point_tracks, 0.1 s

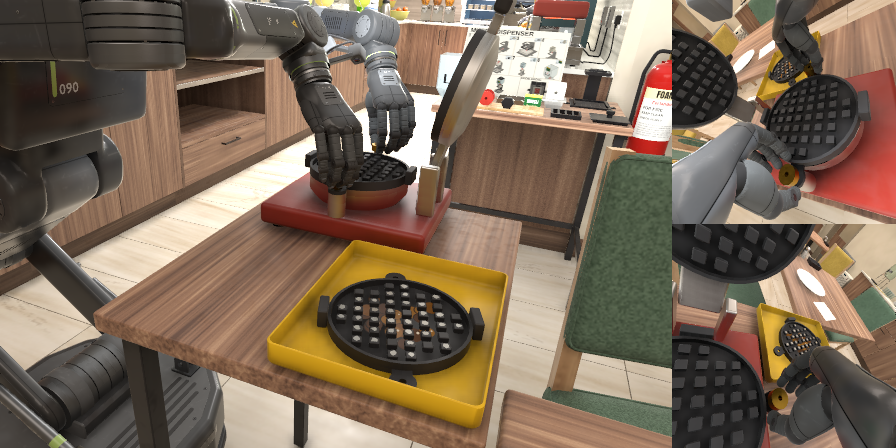R 3 -78 772, -4 91 42, 54 37 -75, 31, tips 15 24 124, 21 70 125, 4 69 125, -12 70 122, -28 72 110. L 82 -155 949, -5 90 42, -26 -42 87, 32, tips 15 -24 125, 22 -73 126, 4 -70 125, -13 -70 122, -28 -72 109. Base. Camera 1116, 5 -91 -42
0: (340.4, 95.4, 0.722)
1: (328.0, 168.4, 0.791)
2: (345.7, 178.1, 0.753)
3: (0.015, 0.024, 0.124)
4: (0.021, 0.070, 0.125)
5: (0.004, 0.069, 0.125)
6: (-0.012, 0.070, 0.122)
7: (-0.028, 0.072, 0.110)
10: (383.2, 78.5, 0.898)
11: (373.3, 138.9, 0.972)
12: (382.4, 146.5, 0.926)
13: (0.015, -0.024, 0.125)
14: (0.022, -0.073, 0.126)
15: (0.004, -0.070, 0.125)
16: (-0.013, -0.070, 0.122)
17: (-0.028, -0.072, 0.109)
base: (0.000, 0.000, 0.000)

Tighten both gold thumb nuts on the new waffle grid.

0: (341.1, 95.0, 0.721)
1: (324.2, 169.0, 0.785)
2: (350.4, 176.6, 0.758)
3: (0.015, 0.023, 0.124)
10: (383.4, 78.2, 0.898)
11: (369.3, 139.0, 0.968)
12: (386.6, 145.6, 0.931)
13: (0.016, -0.023, 0.125)
14: (0.021, -0.069, 0.125)
15: (0.004, -0.069, 0.125)
16: (-0.013, -0.070, 0.121)
